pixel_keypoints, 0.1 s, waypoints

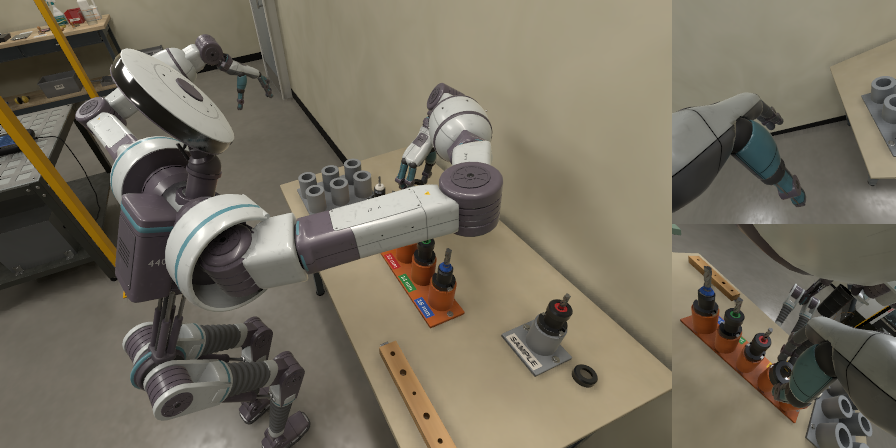R 255 -128 1121, 10 72 69, -82 45 -35, 40, tips 22 28 153, 34 88 154, 9 89 154. L -333 -511 1467, 10 73 68, -74 50 -44, 119, tips 22 14 152, 30 -130 154, 6 -130 154. Camera 916, -10 -73 -68

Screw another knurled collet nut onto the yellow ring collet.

R565380484566425487561437481t503530491i499484496m499485495 L411269499404322499432305499
